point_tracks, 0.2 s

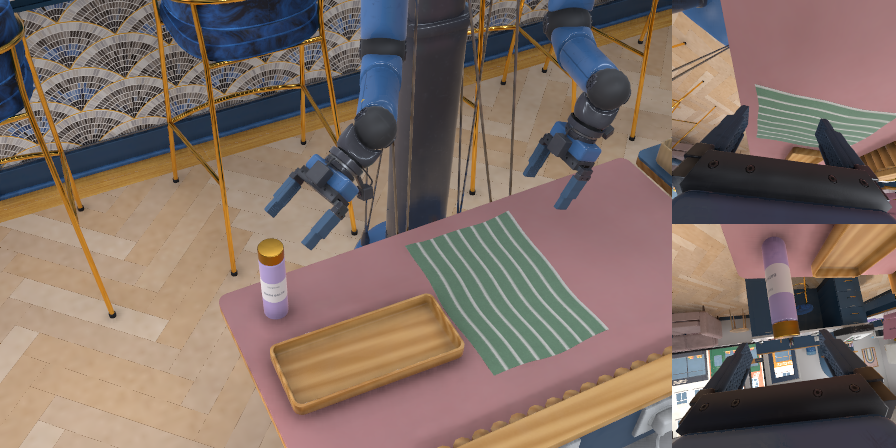R -77 1 1443, -65 76 -3, 65 54 -54, 94. L 412 -73 1627, -37 77 51, 42 63 -65, 94. Base. Camera 1201, -1 -71 -70
0: (335.8, 171.5, 1.446)
1: (270.6, 206.3, 1.473)
2: (311.2, 241.9, 1.412)
10: (577.9, 135.1, 1.566)
11: (563.2, 203.9, 1.590)
12: (529.0, 168.6, 1.664)
base: (0.000, 0.000, 0.000)

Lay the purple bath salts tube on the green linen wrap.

0: (339.1, 174.2, 1.447)
1: (273.4, 207.8, 1.475)
2: (312.6, 243.7, 1.411)
10: (577.7, 135.1, 1.569)
11: (562.2, 203.7, 1.593)
12: (529.2, 168.3, 1.668)
